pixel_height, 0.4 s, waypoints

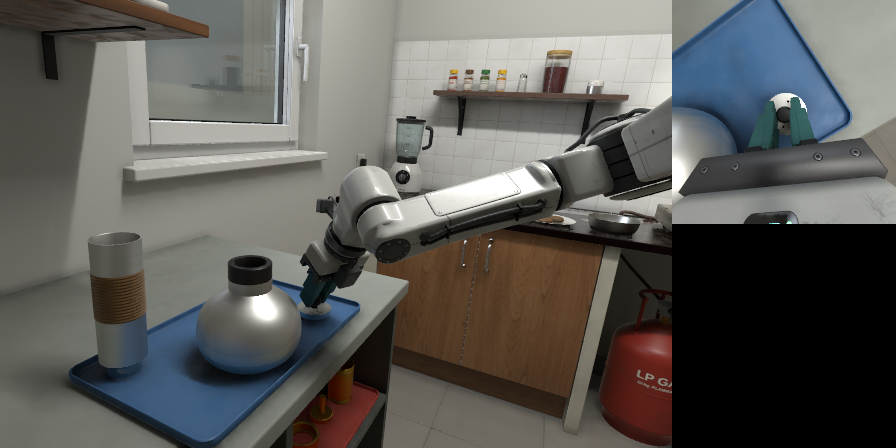R -20 295 660, -33 85 40, 77 0 64, 19. Camera 339, 1 24 97, 100 -6 0

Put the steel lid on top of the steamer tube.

R268230162500485500481
